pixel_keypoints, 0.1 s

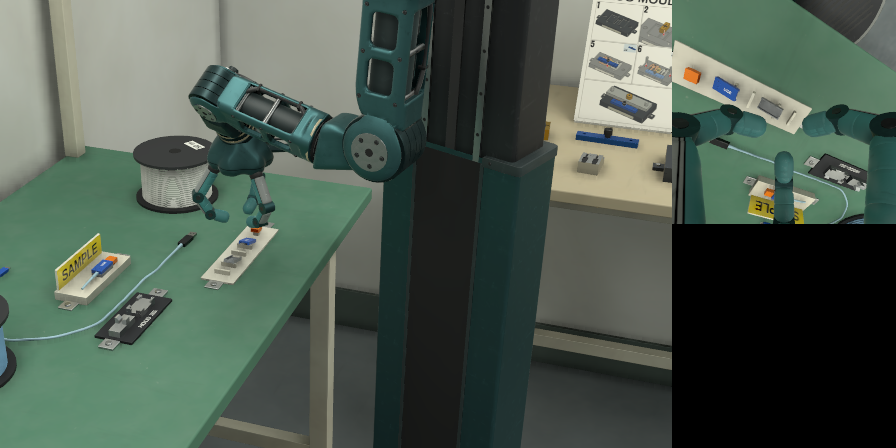R -148 -5 1638, -2 90 44, -34 41 -85, 37, tips 0 -26 136, 23 13 136, -23 13 136. Base. Camera 1618, 2 -89 -45

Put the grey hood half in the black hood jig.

R403395510415493506392512506i500500500m500500500 B500500500
